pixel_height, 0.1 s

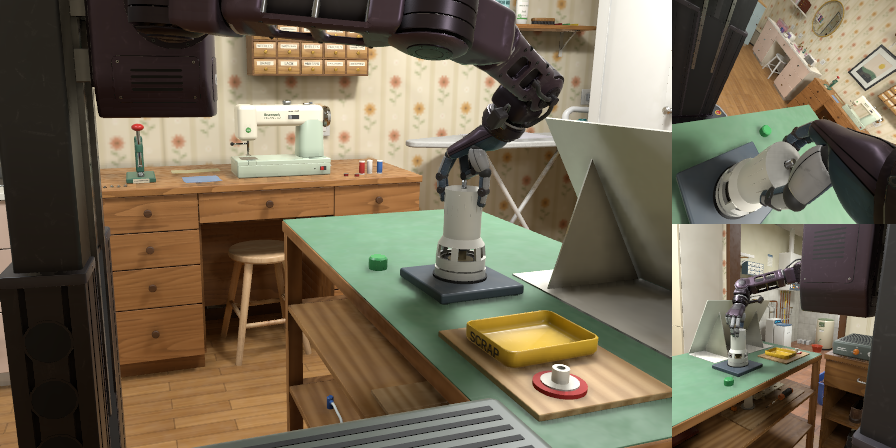R 200 187 974, 0 100 1, -70 -1 72, 50, tips 13 7 105, 20 70 105, 5 70 105, -8 36 47, -18 35 43. Base. Camera 334, 0 23 97, 100 0 0

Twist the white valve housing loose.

R462196147500501499496t500499500i500501500m500501500r500500500l500499500 B500500500
